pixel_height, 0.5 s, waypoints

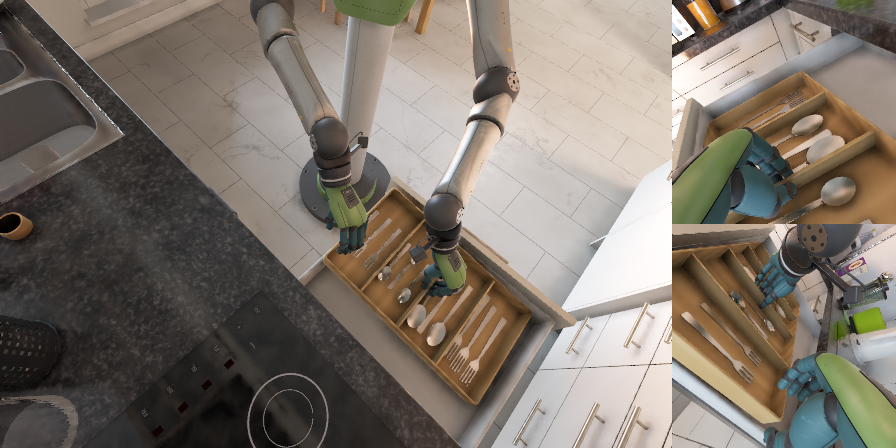R 48 651 296, -26 94 -23, 70 2 -72, 46, tips 15 16 124, 21 77 125, 4 78 125, -12 78 122, -28 80 109. L 266 735 199, -22 97 -9, -72 -10 69, 0, tips 15 -40 124, 21 -53 125, 3 -54 125, -13 -53 121, -28 -53 109. Camera 801, 5 90 44, 100 -6 0

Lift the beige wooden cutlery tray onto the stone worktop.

R337240113499497499486t500506500i500493500m500491500r500491500l500493500 L428287068500499500500t505466481i499520490m501510494r501505498l500502499
